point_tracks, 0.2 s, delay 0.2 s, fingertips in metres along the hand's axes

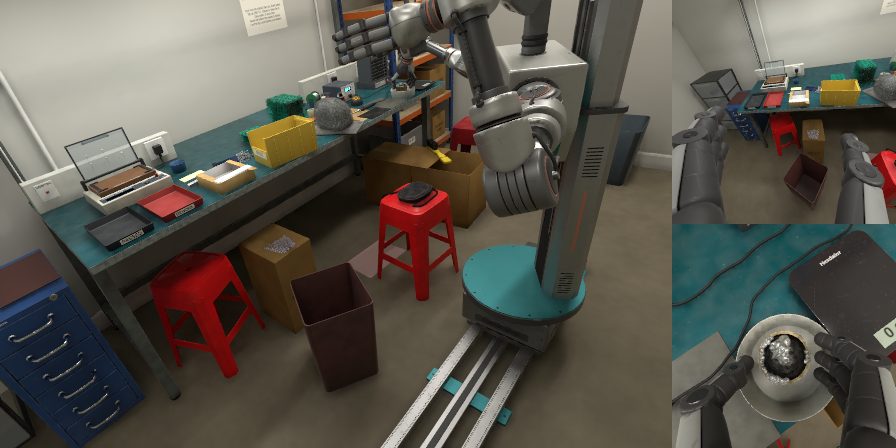R 357 -753 2050, -1 48 88, 95 -27 16, 70, tips 0 -44 145, 23 42 147, 0 43 147, -23 42 147. L 59 -365 795, -75 11 65, 60 -28 75, 126, tips 0 76 145, 23 -74 147, 0 -74 147, -23 -74 147. Base. Camera 1318, -15 -84 -53
0: (404.7, 65.0, 1.945)
1: (393.2, 85.6, 2.043)
2: (408.5, 82.0, 2.057)
3 thumb: (0.000, -0.044, 0.145)
4 index: (0.023, 0.042, 0.147)
5 middle: (0.000, 0.043, 0.147)
6 ring: (-0.023, 0.042, 0.147)
10: (413.7, 23.2, 0.717)
11: (380.9, 51.2, 0.850)
12: (342.5, 46.8, 0.741)
13 thumb: (0.000, 0.076, 0.145)
14 index: (0.023, -0.074, 0.147)
15 middle: (0.000, -0.074, 0.147)
16 ring: (-0.023, -0.074, 0.147)
base: (0.000, 0.000, 0.000)

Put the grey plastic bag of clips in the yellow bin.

0: (406.8, 52.9, 1.894)
1: (392.0, 75.2, 1.989)
2: (413.5, 70.3, 2.009)
3 thumb: (0.000, -0.063, 0.145)
4 index: (0.023, 0.062, 0.147)
5 middle: (0.000, 0.062, 0.147)
6 ring: (-0.023, 0.062, 0.147)
10: (413.8, 23.2, 0.717)
11: (381.0, 51.2, 0.849)
12: (342.5, 46.8, 0.740)
